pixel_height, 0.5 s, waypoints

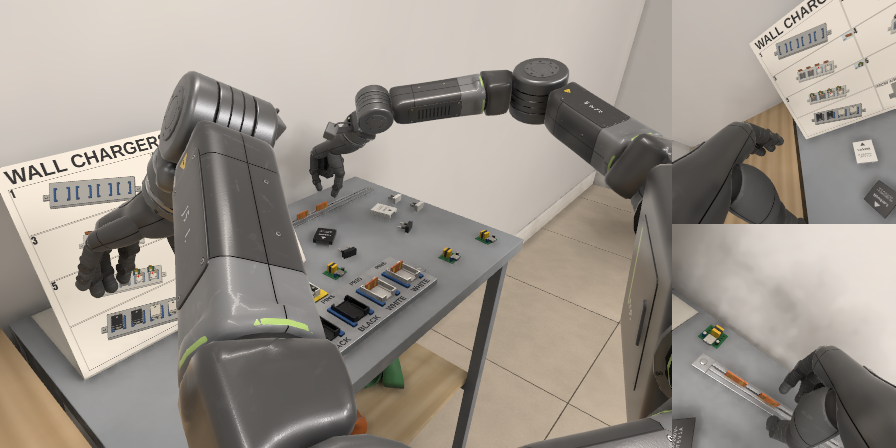R -7 459 1003, 0 100 0, -74 0 67, 16, tips 15 25 124, 15 69 126, 7 44 74, -10 40 66, -21 39 59. L -174 317 425, 0 100 0, 91 0 -42, 96, tips 15 12 123, 21 -106 124, 4 -106 125, -13 -107 122, -28 -104 102. Base. Camera 525, 1 48 88, 100 -3 0

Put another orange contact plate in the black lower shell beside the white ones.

R323189053501499500501t500499500i500500500m500500500r500500500l500500500 L160290208 B500500500
